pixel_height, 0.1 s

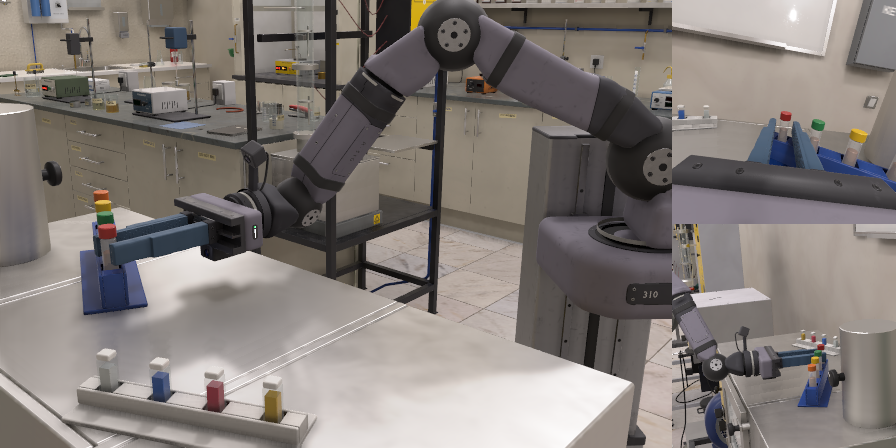R -253 261 758, -73 1 -68, -68 0 73, 30. Camera 327, 0 29 96, 100 0 0

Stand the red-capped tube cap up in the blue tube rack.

R114243070
